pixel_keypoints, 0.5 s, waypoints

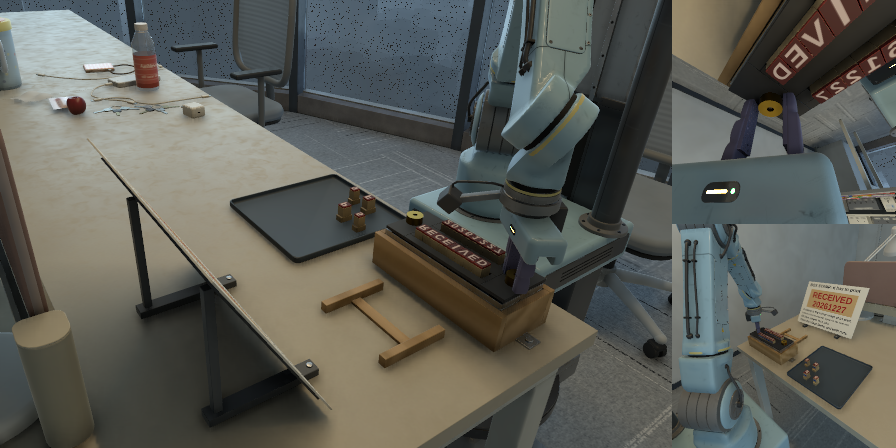R 224 55 696, -5 87 50, -3 -50 87, 30. Camera 1211, 5 -87 -49

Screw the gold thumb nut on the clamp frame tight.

R687439490686577506648557477
